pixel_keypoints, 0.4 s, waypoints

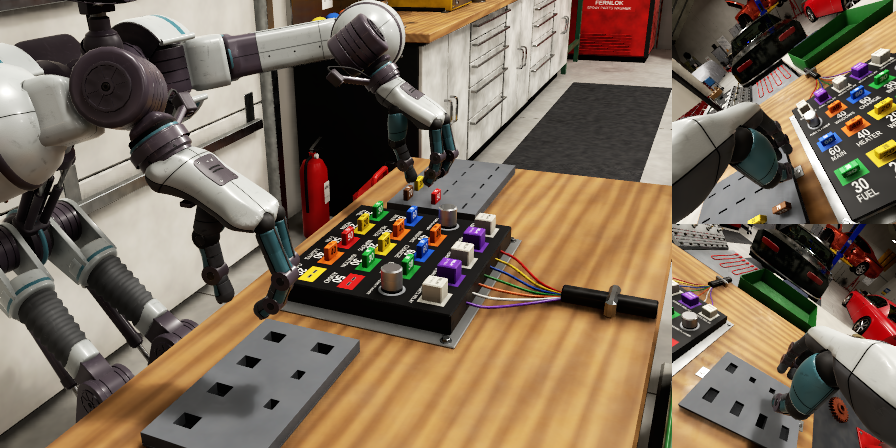R -99 75 811, 4 92 39, 89 14 -43, 37, tips 22 30 153, 33 87 155, 9 86 154. L 151 -90 1305, 9 93 37, -89 -9 45, 15, tips 22 -40 153, 33 -76 155, 9 -76 154. Base. Camera 525, -4 -92 -39

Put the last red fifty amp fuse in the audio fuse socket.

R399449500387593501434608499t500500500i500500500m500500500 L595331535590425533606427535t500499500m500500500 B500500500
